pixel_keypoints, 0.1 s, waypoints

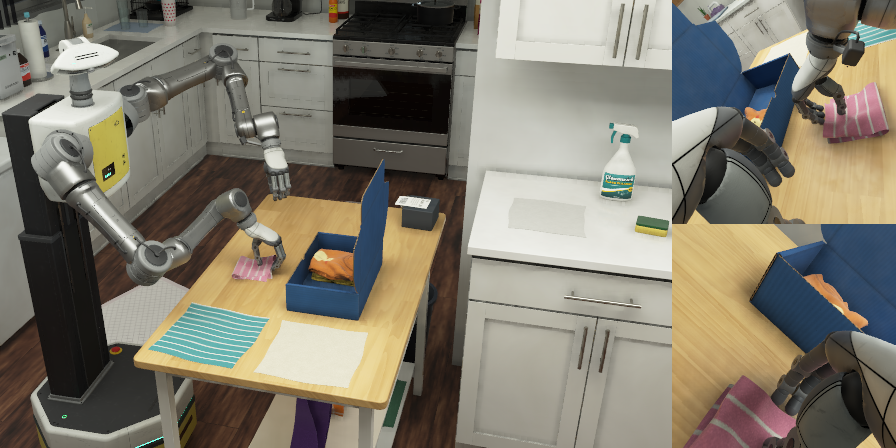R -217 121 2460, -6 89 45, 99 10 -6, 30, tips 15 27 134, 25 74 135, 6 73 136, -11 74 131. L -204 -103 2588, 0 89 45, -39 -42 82, 40, tips 14 -23 134, 25 -79 135, 7 -79 135, -11 -79 131. Base. Camera 1245, 0 -89 -45

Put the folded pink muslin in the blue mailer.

R431505500423554500442557499t500499500i500501500m500500500r500501500 L437403500436448498440457501t500500500i500500500m500500500r500501500 B499500500
